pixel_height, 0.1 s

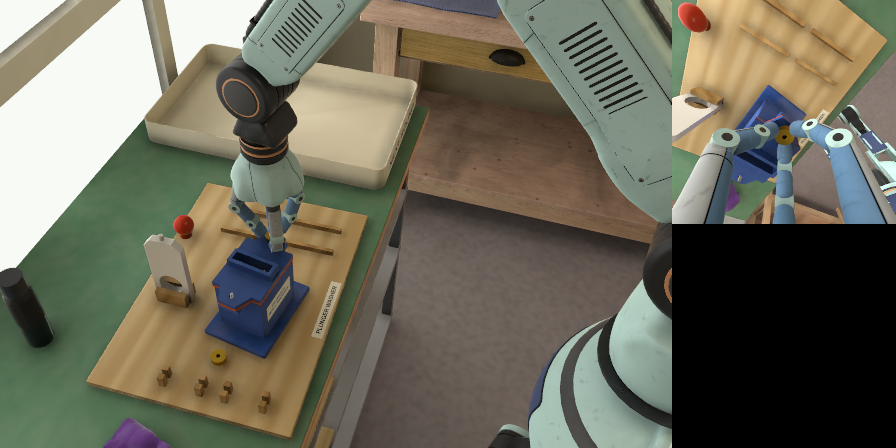R -83 686 643, 0 100 0, 96 0 -29, 17, tips 0 -16 145, 15 7 146, -15 10 147. Base. Camera 814, 1 72 69, 100 -1 0

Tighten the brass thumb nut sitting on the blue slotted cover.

R271230129501490499485t500501499i497499499m503499499 B500500500
